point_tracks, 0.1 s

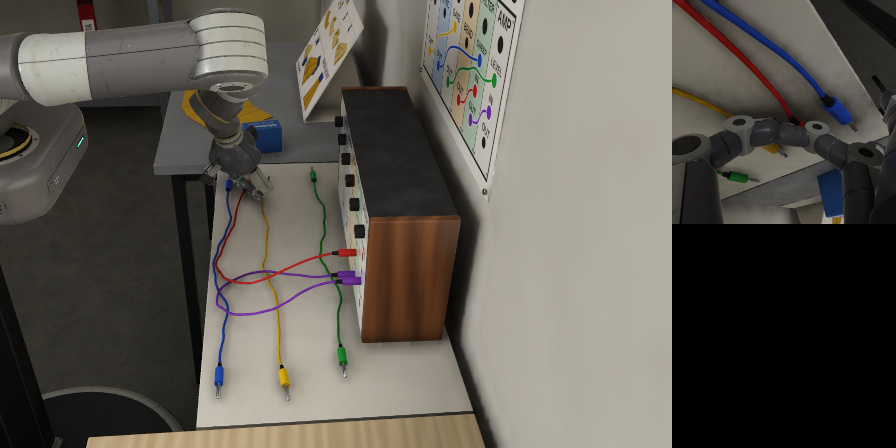R -198 -79 1561, 13 56 82, -77 -46 44, 0, tips 0 -15 158, 30 100 174, 0 2 155, -30 102 174. Camera 835, 3 -82 -57
0: (235.3, 154.3, 1.463)
1: (251.5, 190.2, 1.556)
2: (245.2, 186.3, 1.565)
3: (0.000, -0.015, 0.158)
4: (0.030, 0.100, 0.174)
5: (0.000, 0.002, 0.155)
6: (-0.030, 0.102, 0.174)

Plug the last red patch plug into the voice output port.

0: (235.4, 153.7, 1.463)
1: (251.5, 189.6, 1.557)
2: (245.3, 185.7, 1.565)
3: (0.000, -0.001, 0.149)
4: (0.030, 0.095, 0.176)
5: (0.000, -0.015, 0.145)
6: (-0.030, 0.108, 0.170)
